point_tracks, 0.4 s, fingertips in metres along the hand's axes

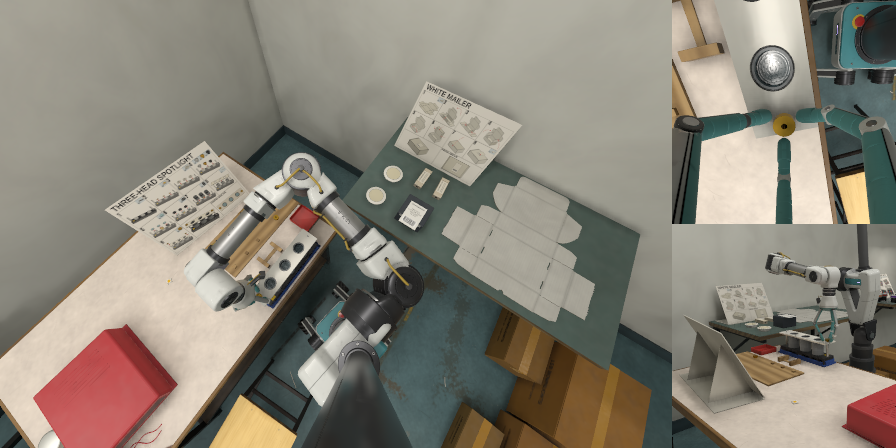R -285 266 819, 0 36 93, 22 91 -35, 31, tips 0 -22 200, 19 11 199, -19 11 200. Base. Camera 987, 0 -36 -93
0: (244.9, 293.8, 0.707)
1: (256.4, 288.8, 0.827)
2: (257.8, 303.1, 0.810)
3 thumb: (0.000, -0.022, 0.200)
4 index: (0.019, 0.011, 0.199)
5 middle: (-0.019, 0.011, 0.200)
base: (0.000, 0.000, 0.000)

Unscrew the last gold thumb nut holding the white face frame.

0: (244.9, 293.7, 0.707)
1: (259.1, 292.3, 0.823)
2: (255.0, 299.2, 0.814)
3 thumb: (0.000, -0.017, 0.200)
4 index: (0.012, 0.007, 0.199)
5 middle: (-0.010, 0.006, 0.200)
